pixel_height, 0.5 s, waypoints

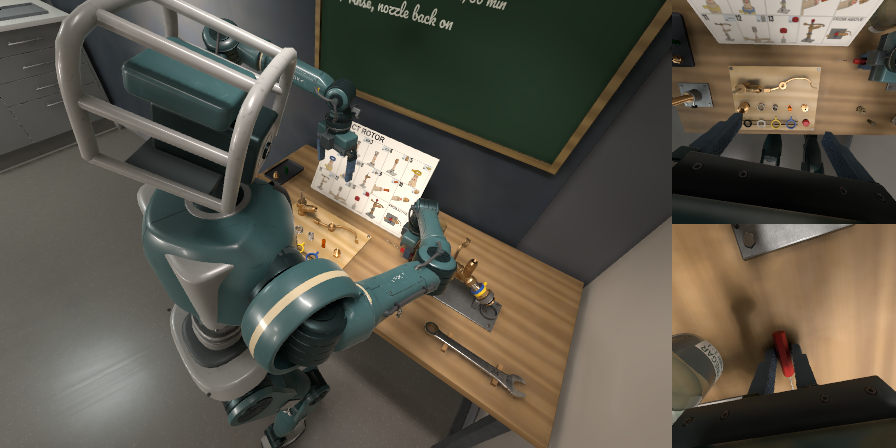R 305 837 658, 0 100 0, -62 0 -78, 23. L 33 549 734, -1 100 0, 65 0 -76, 110. Base. Camera 850, 5 73 68, 100 -7 0

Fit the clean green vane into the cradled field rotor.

R409249029500500500505 L331164294500500500462 B499500500
